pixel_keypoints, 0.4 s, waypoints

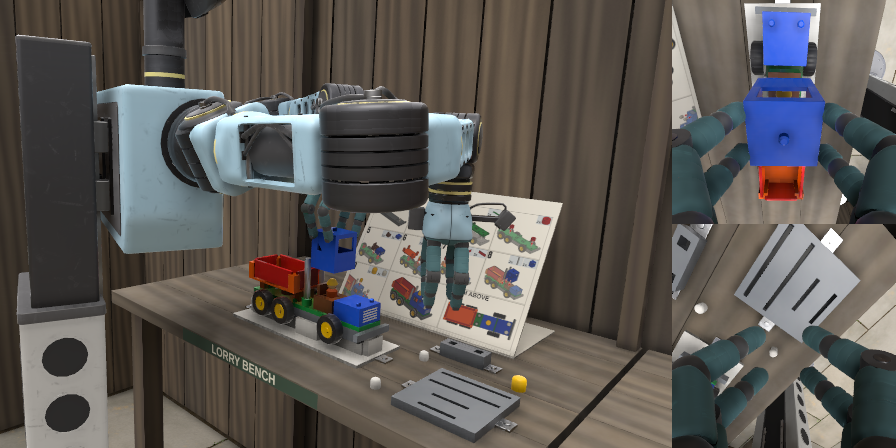R 149 100 773, -5 98 18, -7 17 -98, 26, tips 19 -21 131, 19 21 131, -19 21 131, -19 -21 131. L -2 12 968, -5 98 18, -68 10 -72, 51, tips 18 33 131, 19 -34 131, -19 -34 131, -19 34 131. Base. Camera 389, 4 -98 -18

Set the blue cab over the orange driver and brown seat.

R610479500t500499500i500501500m500500500r500500500 L501416501487518507508513495t500490498i500514498m500515498r500486498 B500500500
